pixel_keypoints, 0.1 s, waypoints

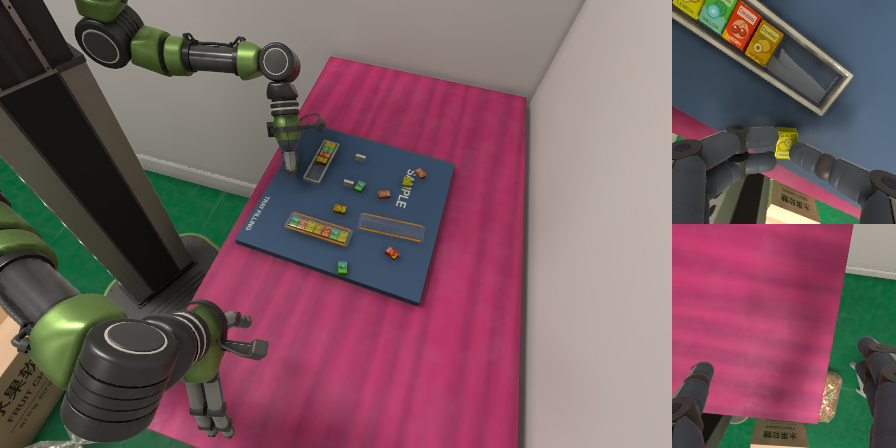R -146 207 542, 13 61 79, -8 80 -60, 126, tips 0 -75 146, 12 74 147, -12 74 147. L -108 -138 922, -2 58 82, 14 81 -57, 9, tips 0 13 128, 12 -13 130, -12 -13 130. Base. Camera 716, 4 -57 -82

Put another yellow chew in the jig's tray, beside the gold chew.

R361670500408643500382802500 L440329472455399470458390465t500496498i500504498m500504498 B500500500
